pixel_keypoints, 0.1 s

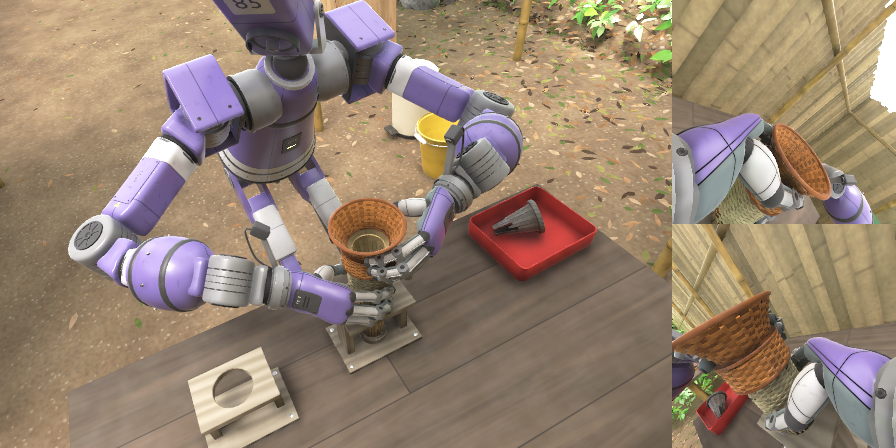R 52 92 737, 69 -14 71, 68 47 -56, 65, tips 15 8 124, 21 88 126, 4 88 125, -12 87 122. L 51 23 673, -96 25 14, -9 -73 68, 73, tips 15 -5 124, 21 -91 125, 4 -95 125, -13 -95 122. Base. Camera 1537, -10 -70 -71

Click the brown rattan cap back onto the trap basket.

R478612501516566496547601507t501546487i499473497m501483497r500493500 L611500513530501505538560521t503447485i501529498m499518499r500508501
